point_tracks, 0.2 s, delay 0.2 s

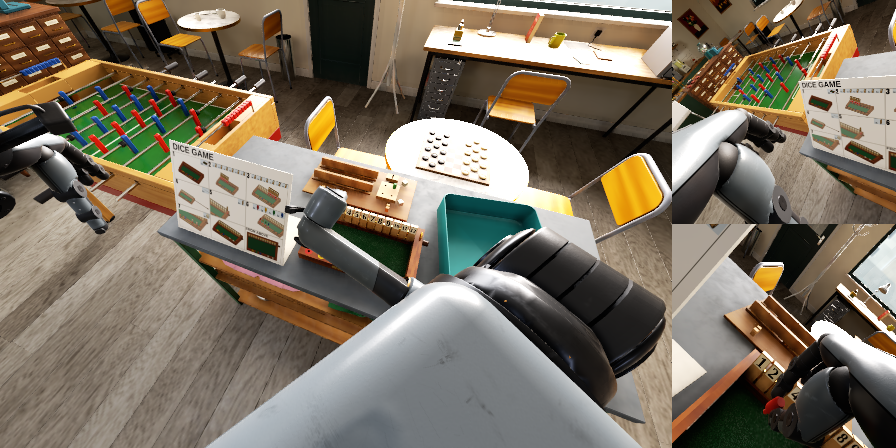R -16 -25 734, 0 53 85, 20 -83 52, 2, tips 16 33 123, 24 57 125, 6 45 64, -13 42 57. L -363 -39 362, 0 59 81, 56 67 -49, 96, tips 17 13 122, 29 -106 123, 6 -107 125, -18 -107 121. Base. Head -34 54. Camera 707, 0 -59 -81
0: (328.7, 189.1, 0.633)
1: (329.0, 217.6, 0.729)
2: (330.5, 211.8, 0.740)
3: (0.016, 0.033, 0.123)
4: (0.024, 0.057, 0.125)
5: (0.006, 0.045, 0.064)
6: (-0.013, 0.042, 0.057)
10: (4.6, 123.2, 0.265)
11: (96.2, 222.9, 0.334)
12: (90.6, 174.8, 0.390)
13: (0.017, 0.013, 0.122)
14: (0.029, -0.106, 0.123)
15: (0.006, -0.107, 0.125)
16: (-0.018, -0.107, 0.121)
base: (0.000, 0.000, 0.000)
head: (-0.594, 0.943)

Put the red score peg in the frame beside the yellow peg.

0: (306.1, 214.3, 0.620)
1: (309.4, 240.0, 0.716)
2: (310.6, 234.1, 0.726)
3: (0.019, 0.041, 0.121)
4: (0.023, 0.048, 0.122)
6: (-0.013, 0.041, 0.057)
10: (4.7, 123.1, 0.265)
11: (96.3, 222.8, 0.334)
12: (90.6, 174.7, 0.390)
